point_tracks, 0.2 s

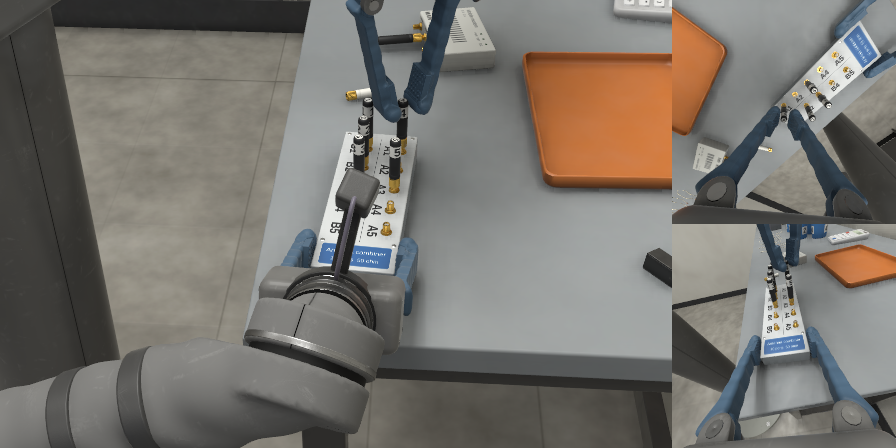R 16 27 887, 14 -24 96, 99 8 -12, 69. L 61 -113 964, 1 77 63, -91 27 -32, 13. Camera 604, -1 -78 -63
0: (334.7, 300.0, 0.771)
1: (301.9, 250.9, 0.892)
2: (407.5, 260.4, 0.881)
10: (406.3, -23.8, 0.888)
11: (385.4, 102.3, 0.958)
12: (418.1, 93.7, 0.969)

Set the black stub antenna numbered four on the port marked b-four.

0: (334.8, 299.9, 0.771)
1: (307.6, 251.6, 0.891)
2: (401.4, 259.8, 0.882)
10: (406.4, -24.3, 0.888)
11: (391.9, 100.2, 0.961)
12: (411.8, 95.0, 0.967)
